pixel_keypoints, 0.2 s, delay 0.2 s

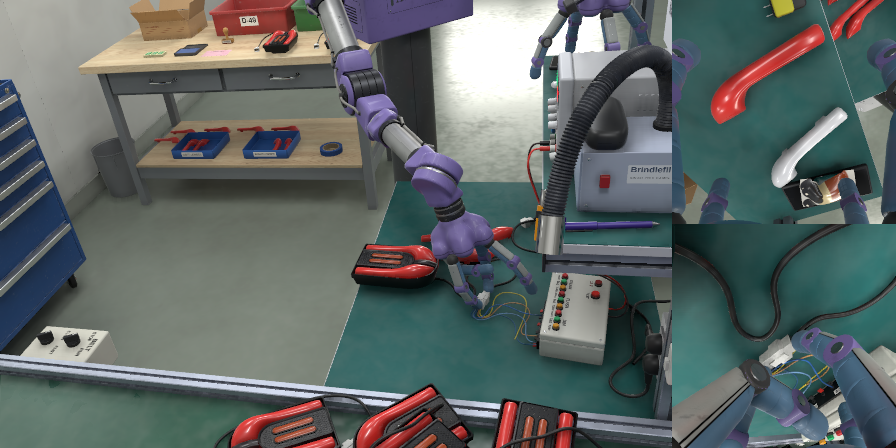R 307 139 1395, 40 87 30, 74 -12 -66, 56, tips 0 35 122, 23 1 184, 0 110 179, -35 1 185. L 510 -323 1326, 13 84 53, -99 15 2, 195, tips 0 110 179, 110 0 179, 0 -110 179, -110 0 179. Camera 926, -13 -84 -53

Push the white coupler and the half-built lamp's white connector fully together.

R623526497626600500661597497t500500500i490500496m500500501r513499496 L756168500
